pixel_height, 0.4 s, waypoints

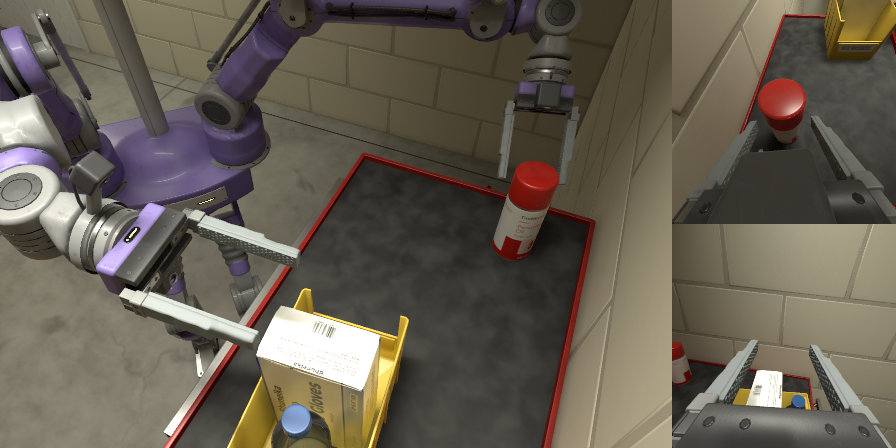R -71 362 238, 94 9 -34, -34 0 -94, 75. L 292 553 579, -14 71 -69, -98 0 19, 78. Camera 699, -2 75 66, 100 3 0

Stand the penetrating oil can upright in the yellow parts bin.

L527203113500500500500
